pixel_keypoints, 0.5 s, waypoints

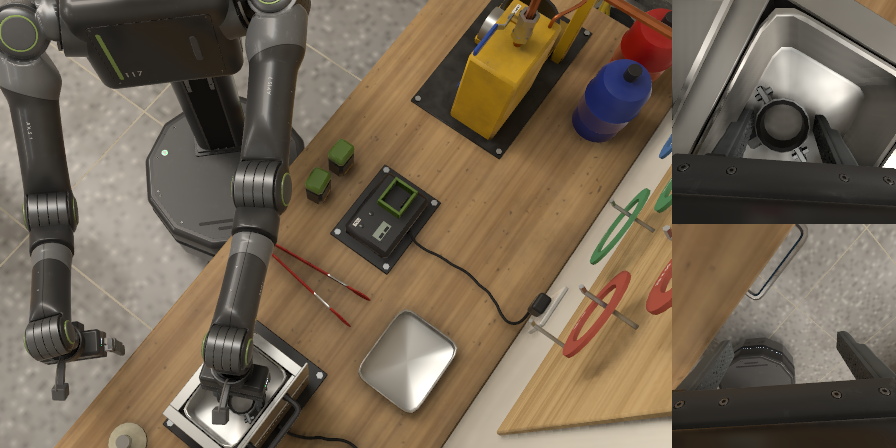R -491 260 1398, 0 31 95, -99 13 -4, 110. L -173 320 1274, -1 59 80, -98 -18 12, 63. Camera 1418, 0 -31 -95

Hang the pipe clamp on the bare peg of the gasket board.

R234679501288685501223699500 L398719500388755499421767501
